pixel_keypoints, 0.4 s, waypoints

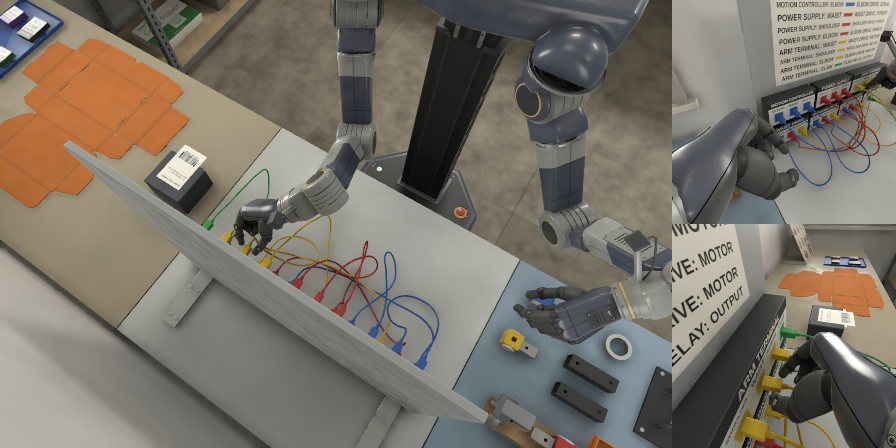R -187 44 935, -33 76 56, -82 -53 24, 11, tips 15 28 125, 15 66 125, 7 43 74, -10 40 66, -21 39 60. L 342 140 782, -48 -2 88, 73 -56 39, 11, tips 15 -28 124, 15 -65 125, 7 -43 74, -10 -40 66, -21 -39 59. Base. Camera 1056, -3 -38 -92

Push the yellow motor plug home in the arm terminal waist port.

R425466503416535504408526502t500503500i500498500m500500500r500500500l500500500 L755634500693606500684623500t500500500i501501500m500500499r500500500l499500500 B500500500
